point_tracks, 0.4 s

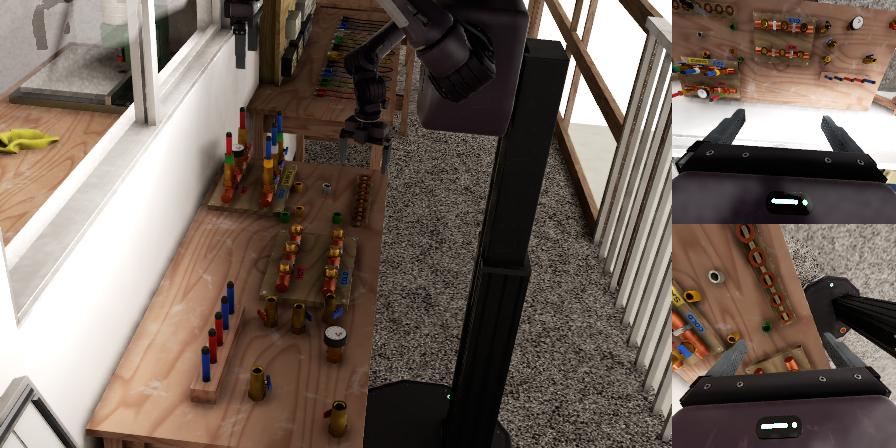R 74 -163 2063, -6 86 51, 90 27 -34, 110. L -191 -365 1649, -6 86 51, -10 50 -86, 110. Base. Camera 1097, 6 -86 -51
0: (366.1, 120.8, 2.002)
1: (340.5, 156.5, 2.086)
2: (384.8, 168.2, 2.041)
10: (245.9, -3.8, 1.588)
11: (239.4, 62.6, 1.593)
12: (251.8, 43.4, 1.705)
base: (0.000, 0.000, 0.000)

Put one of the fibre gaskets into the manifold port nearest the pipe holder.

0: (367.0, 122.4, 1.998)
1: (341.0, 158.3, 2.080)
2: (386.0, 169.5, 2.039)
10: (245.9, -3.8, 1.588)
11: (239.4, 62.6, 1.594)
12: (251.8, 43.4, 1.705)
